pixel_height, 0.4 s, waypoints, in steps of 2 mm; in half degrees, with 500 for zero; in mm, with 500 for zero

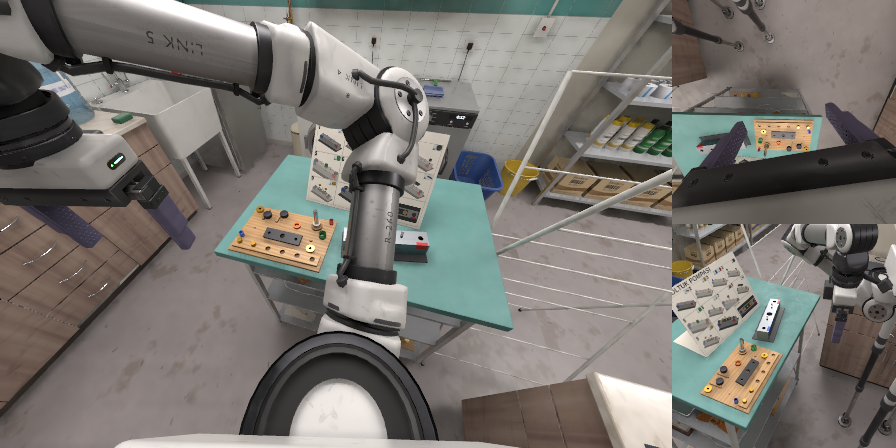R -244 215 169, 0 100 0, -100 0 2, 110. Camera 1462, 0 75 66, 100 0 0

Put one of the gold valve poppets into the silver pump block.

R163232607500510500460
